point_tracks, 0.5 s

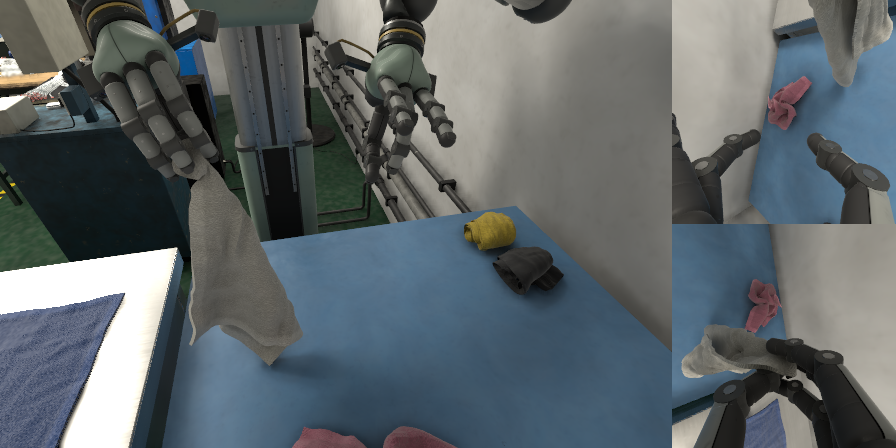R -154 -67 356, 47 88 -5, 4 -8 -100, 0, tips 0 -2 143, 23 -8 141, 0 14 149, -23 -10 141. L 58 -73 429, -16 98 -9, -26 5 96, 48, tips 0 34 145, 23 -103 129, 0 -32 146, -23 -102 129. Base. Camera 1378, -2 -78 -62
0: (135.0, 58.5, 0.362)
1: (189.5, 160.3, 0.366)
2: (182.0, 155.1, 0.346)
3: (0.000, -0.002, 0.143)
4: (0.023, -0.008, 0.141)
5: (0.000, 0.014, 0.149)
6: (-0.023, -0.010, 0.141)
10: (395.6, 73.7, 0.440)
11: (371.8, 169.9, 0.462)
12: (393.6, 158.2, 0.396)
13: (0.000, 0.034, 0.145)
14: (0.023, -0.103, 0.129)
15: (0.000, -0.032, 0.146)
16: (-0.023, -0.102, 0.129)
base: (0.000, 0.000, 0.000)

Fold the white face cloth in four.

0: (126.4, 44.9, 0.349)
1: (193.8, 145.3, 0.355)
2: (184.8, 140.1, 0.335)
3: (0.000, 0.016, 0.131)
4: (0.023, -0.009, 0.141)
5: (0.000, -0.008, 0.140)
6: (-0.023, -0.011, 0.140)
10: (403.2, 80.1, 0.450)
11: (369.5, 171.0, 0.474)
12: (395.8, 165.1, 0.411)
15: (0.000, -0.033, 0.146)
